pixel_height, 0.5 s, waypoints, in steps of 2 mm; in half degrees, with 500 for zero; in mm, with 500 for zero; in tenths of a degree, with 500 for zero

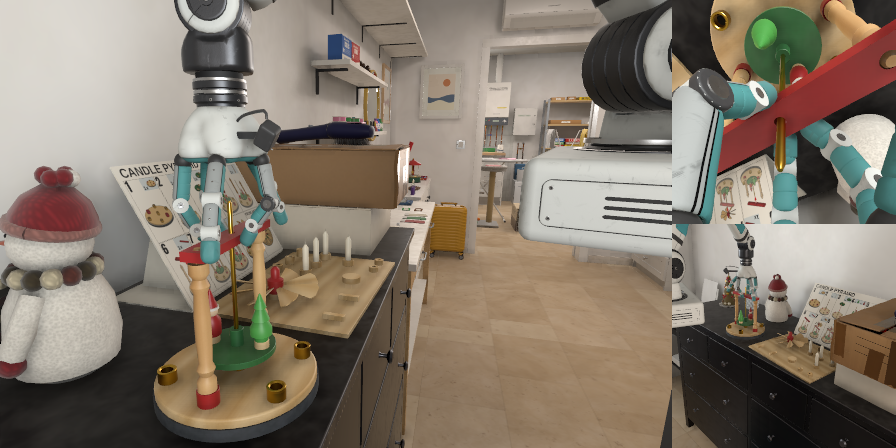R -130 124 494, 0 100 0, -97 0 23, 26, tips 0 -22 146, 102 -33 137, 11 17 146, -11 17 146, -96 -31 142. Base. Camera 1291, 0 22 98, 100 0 0

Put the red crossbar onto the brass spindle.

R228235582500500500485t500508496i499500501m500495499r500494498l499500499 B500500500
